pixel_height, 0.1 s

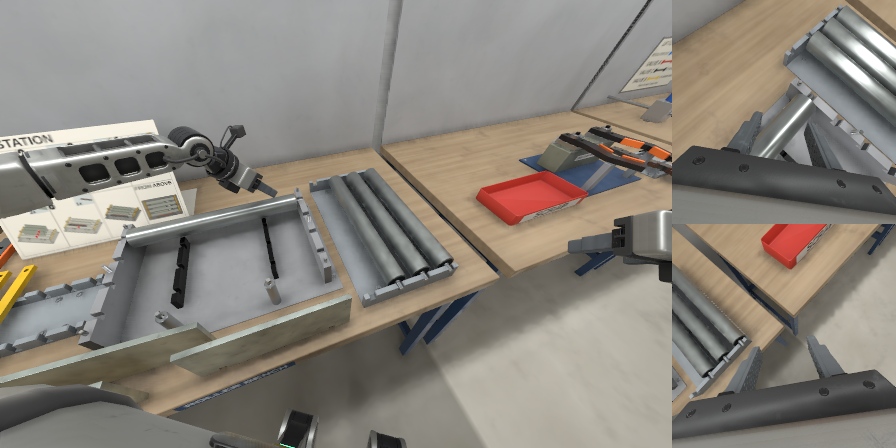R 406 271 204, 15 84 52, 96 0 -27, 62. L -197 371 497, 37 80 47, 78 0 -62, 60. Base. Head 11 46. Camera 503, 0 72 70, 100 0 0

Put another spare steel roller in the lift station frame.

R606250233500500500500 L277184136500480500500
